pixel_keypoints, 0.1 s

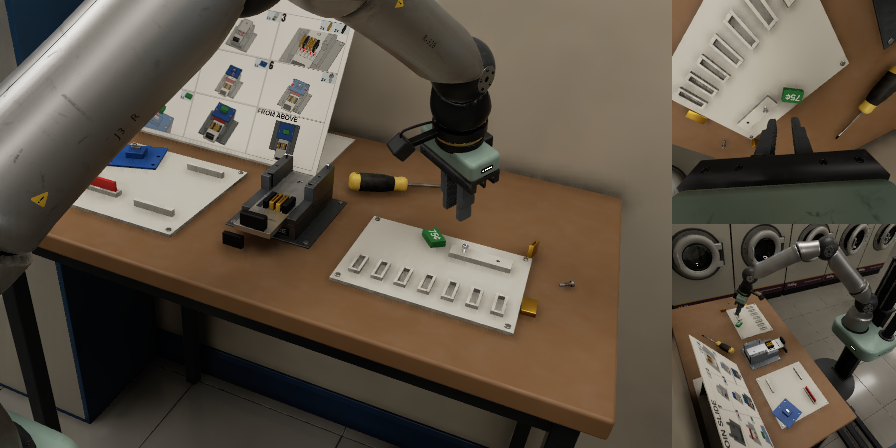R 173 -27 900, 11 70 71, -50 -57 65, 21. Camera 513, 7 -85 -52

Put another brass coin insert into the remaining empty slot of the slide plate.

R655393495664496500642475498
